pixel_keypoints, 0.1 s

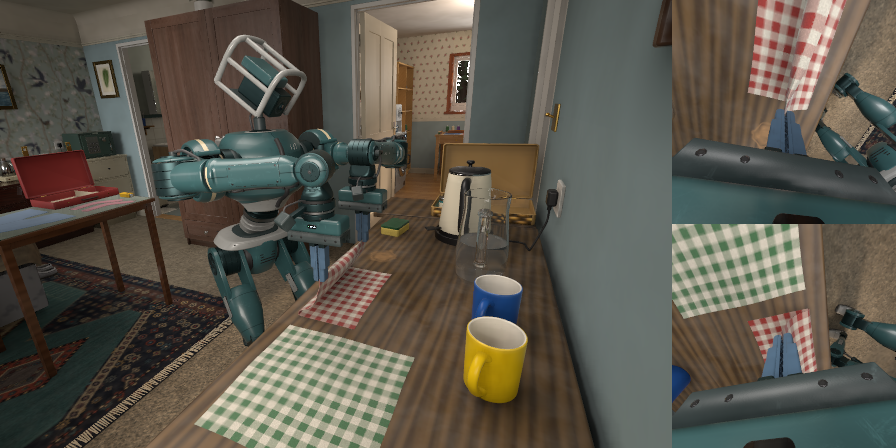R -30 99 684, 4 95 32, -91 -10 41, 2. L 68 31 875, 3 94 33, -91 -11 41, 2. Base. Camera 413, -4 -95 -32

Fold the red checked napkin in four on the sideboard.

R496515498502601499494600496 L536469500534537498539538501 B500500500
